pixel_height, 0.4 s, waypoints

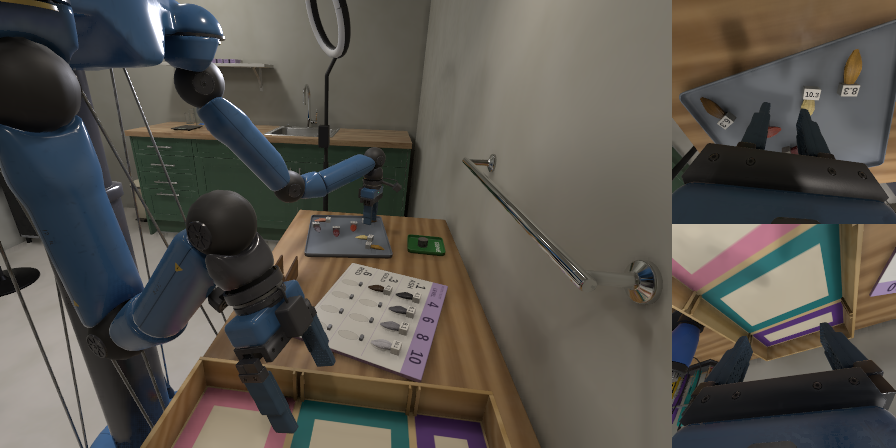R -31 351 309, 41 89 -18, 40 0 92, 94. L 135 473 1155, -1 100 0, -47 -1 -88, 38. Base. Camera 540, 1 39 92, 100 -2 0

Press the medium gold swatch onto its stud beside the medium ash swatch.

R304385188 L366213058500427500500 B500500500
